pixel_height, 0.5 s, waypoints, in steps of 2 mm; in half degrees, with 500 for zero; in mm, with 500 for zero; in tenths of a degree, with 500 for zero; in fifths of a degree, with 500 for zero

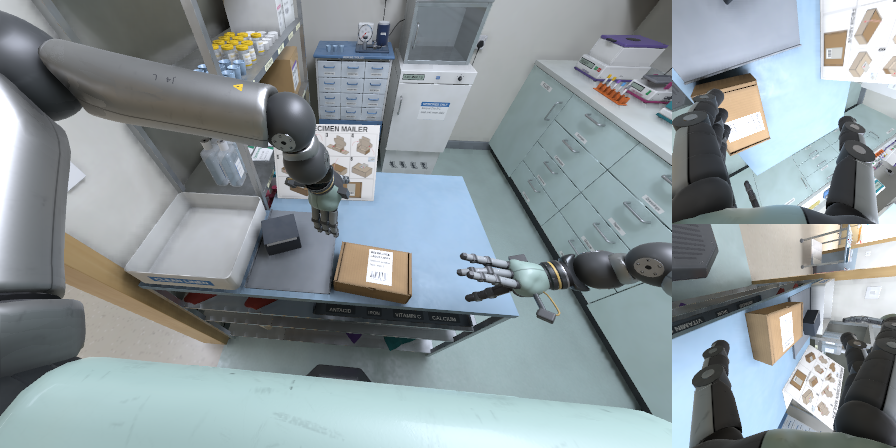R 322 523 219, -87 50 6, -49 -87 7, 126, tips 0 -76 145, 23 102 129, 0 74 146, -23 101 130. L 1 438 409, 22 89 40, 33 -45 83, 126, tips 0 76 145, 23 -74 146, 0 -74 147, -23 -74 146. Base. Head 5 52. Camera 1548, 0 79 62, 100 0 0

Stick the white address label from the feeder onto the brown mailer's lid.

done
